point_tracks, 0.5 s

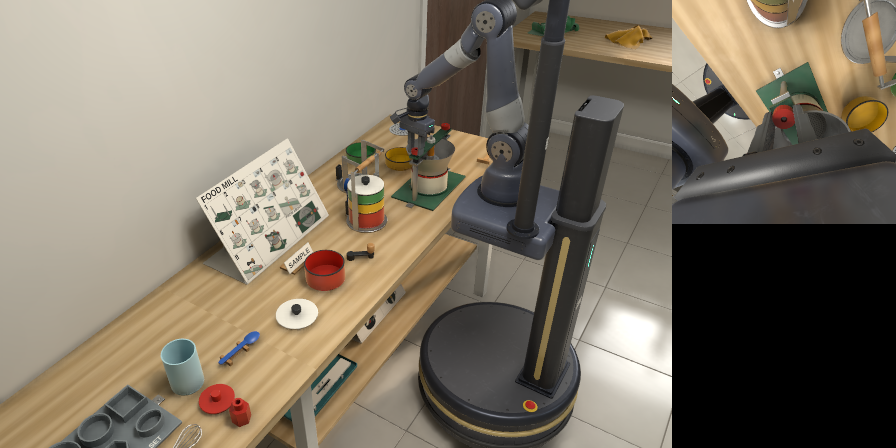R 267 -248 1980, 5 81 58, -69 -40 61, 29. Base. Camera 1182, -5 -81 -59
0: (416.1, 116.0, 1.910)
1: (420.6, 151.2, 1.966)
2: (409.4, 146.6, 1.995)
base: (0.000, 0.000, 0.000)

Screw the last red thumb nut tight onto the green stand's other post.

0: (416.1, 116.5, 1.912)
1: (413.9, 150.8, 1.975)
2: (415.9, 148.0, 1.990)
